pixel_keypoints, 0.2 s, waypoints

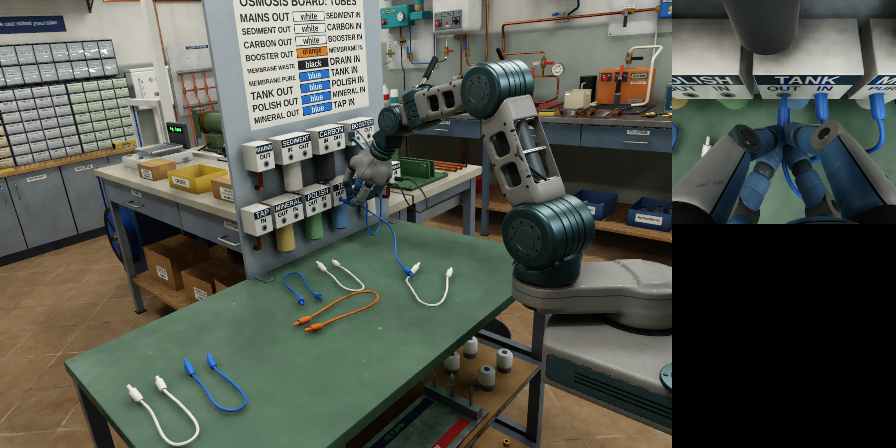R 51 -70 1294, -35 64 68, 93 29 21, 0, tips 0 -7 160, 11 0 160, 0 10 160, -13 0 159. Base. Camera 538, -8 -94 -34

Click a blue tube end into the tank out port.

R535411502513458502520461502t500513493i483500491m500484491r516500492 B500500500
